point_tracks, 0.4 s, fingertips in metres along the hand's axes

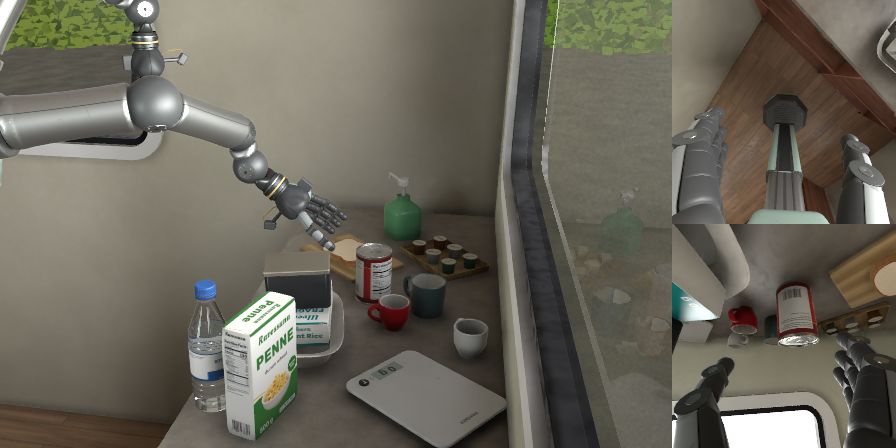R -9 19 1578, 76 62 16, 10 -37 92, 117, tips 0 -68 145, 23 67 147, 0 67 147, -23 67 147. L -432 -264 1653, 0 93 37, 42 34 -84, 126, tips 0 76 145, 23 -74 147, 0 -74 147, -23 -74 147. Camera 1715, 0 -93 -37
0: (289.5, 197.8, 1.559)
1: (327.6, 243.8, 1.515)
2: (334.1, 220.5, 1.642)
3 thumb: (0.000, -0.068, 0.145)
4 index: (0.023, 0.067, 0.147)
5 middle: (0.000, 0.067, 0.147)
6 ring: (-0.023, 0.067, 0.147)
10: (145.8, 58.6, 1.609)
11: (157.3, 117.1, 1.592)
12: (144.9, 104.5, 1.715)
13 thumb: (0.000, 0.076, 0.145)
14 index: (0.023, -0.074, 0.147)
15 middle: (0.000, -0.074, 0.147)
16 ring: (-0.023, -0.074, 0.147)

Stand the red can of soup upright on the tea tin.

0: (300.4, 214.5, 1.598)
1: (340.5, 256.5, 1.550)
2: (346.5, 232.6, 1.676)
5 middle: (0.000, 0.066, 0.147)
6 ring: (-0.023, 0.066, 0.147)
10: (145.7, 58.6, 1.609)
11: (157.3, 117.1, 1.592)
12: (144.8, 104.5, 1.715)
